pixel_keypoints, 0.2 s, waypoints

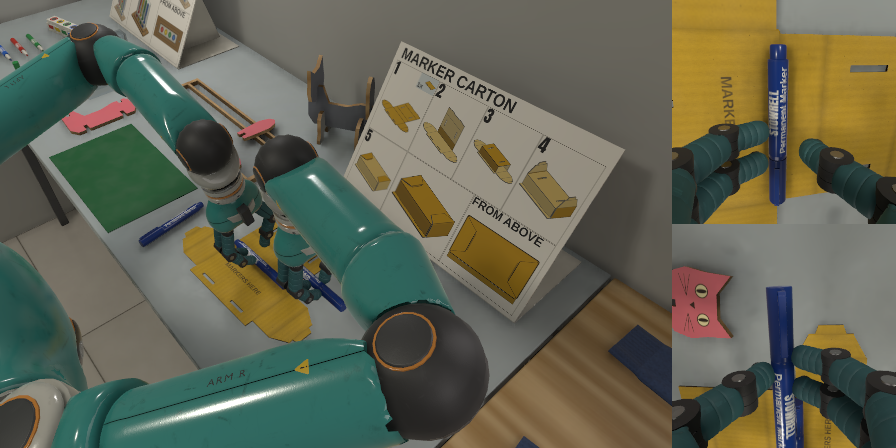R -28 84 783, 12 63 77, -72 59 -37, 10, tips 0 -14 145, 12 13 146, -12 12 146. L -135 38 896, 16 60 78, 74 -60 30, 19, tips 0 19 145, 12 -18 146, -12 -18 146. Base. Camera 712, -1 -71 -71

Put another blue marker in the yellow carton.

R419501569441567559431579565t500511496i500490496m500489496 L366404525403478510377488522t500501500i500500500m500500500 B500499500
